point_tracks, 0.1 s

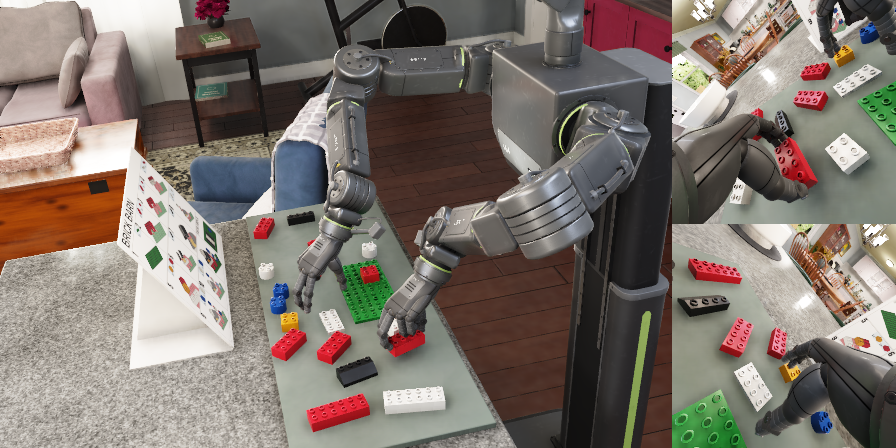R -22 134 1352, 11 85 51, -79 38 -47, 77, tips 12 -5 104, 20 84 106, 5 84 105, -8 34 54, -18 33 49. L 119 191 1248, 9 86 50, 86 -32 40, 57, tips 13 -5 105, 20 -75 106, 5 -75 105, -8 -33 51, -17 -33 46. Base. Camera 853, -9 -86 -50
0: (315.5, 241.0, 1.290)
1: (343.6, 283.8, 1.375)
2: (302.2, 306.0, 1.329)
3: (0.012, -0.005, 0.104)
4: (0.020, 0.084, 0.106)
5: (0.005, 0.084, 0.105)
6: (-0.008, 0.034, 0.054)
7: (-0.018, 0.033, 0.049)
10: (400.6, 276.0, 1.189)
11: (421.8, 325.0, 1.264)
12: (385.0, 342.0, 1.233)
13: (0.013, -0.005, 0.105)
14: (0.020, -0.075, 0.106)
15: (0.005, -0.075, 0.105)
16: (-0.008, -0.033, 0.051)
17: (-0.017, -0.033, 0.046)
base: (0.000, 0.000, 0.000)

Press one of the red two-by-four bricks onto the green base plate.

0: (286.4, 260.6, 1.243)
1: (312.7, 302.2, 1.334)
2: (277.0, 330.6, 1.271)
3: (0.012, -0.006, 0.104)
4: (0.020, 0.084, 0.105)
5: (0.005, 0.085, 0.105)
6: (-0.008, 0.034, 0.055)
10: (385.0, 247.3, 1.239)
11: (404.1, 298.4, 1.309)
12: (373.0, 309.1, 1.289)
13: (0.015, -0.035, 0.100)
14: (0.019, -0.060, 0.105)
15: (0.005, -0.059, 0.103)
16: (-0.008, -0.033, 0.050)
17: (-0.017, -0.033, 0.045)
